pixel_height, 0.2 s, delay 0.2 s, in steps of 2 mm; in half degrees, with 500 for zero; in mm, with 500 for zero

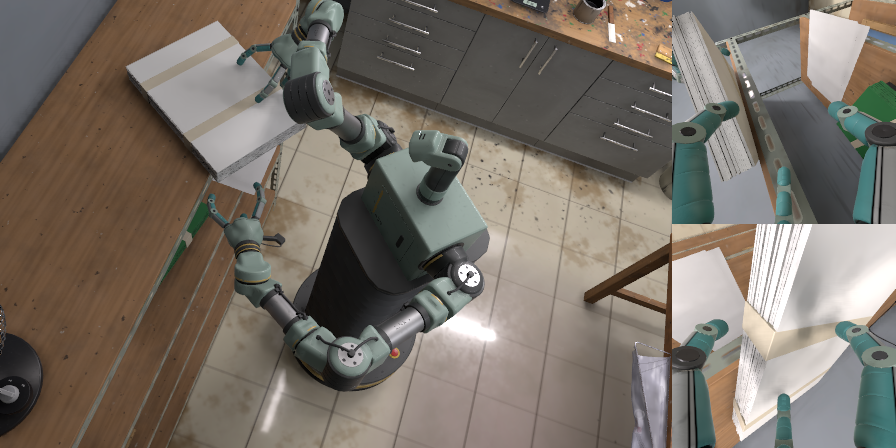R -21 1182 951, -60 74 -30, -67 -67 -31, 129, tips 0 -76 147, 62 36 147, -61 35 147. L -56 1280 654, -21 29 94, 25 94 -24, 111, tips 0 63 147, 55 -32 147, -56 -32 147. Camera 2428, 13 89 43, 99 -15 0

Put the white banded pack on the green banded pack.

R262079621495495509483t500509501i491495500m507496500 L233193597499498504499t500500500i500500500m500500500
